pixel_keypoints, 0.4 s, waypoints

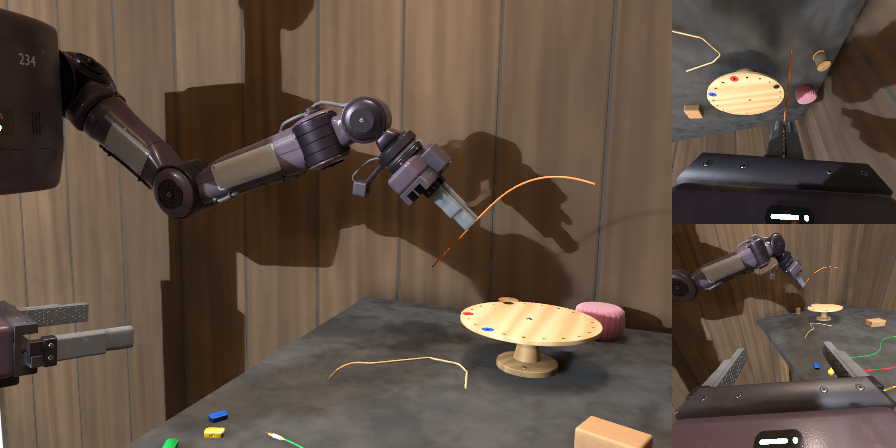R -251 105 624, 74 -1 68, 68 9 -73, 110. L 193 -8 877, 71 71 -5, 43 -37 82, 2. Camera 1101, 0 -99 -14

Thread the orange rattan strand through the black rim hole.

R137673500240630500287670500 L591435496666490482665494474
